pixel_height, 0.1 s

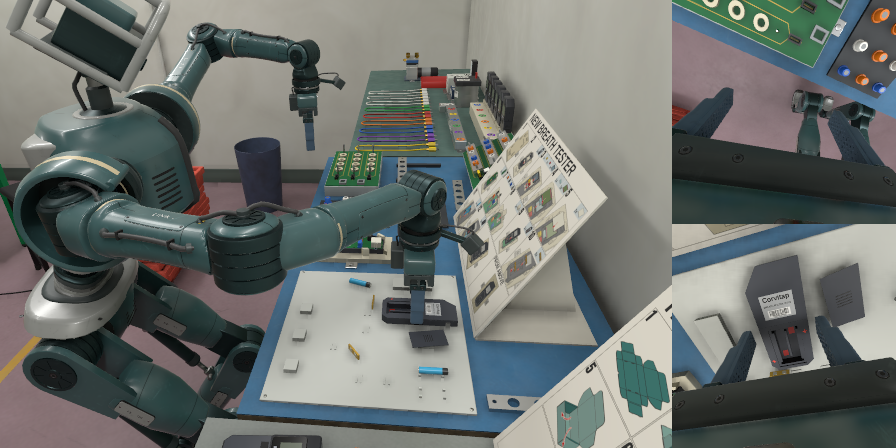R 115 537 675, 0 100 0, -12 0 -99, 69. L -86 421 1221, 0 100 0, 6 0 -100, 110. Base. Camera 567, -2 49 87, 100 5 0

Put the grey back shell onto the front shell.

R415303024500500500500 L309137145 B500500500
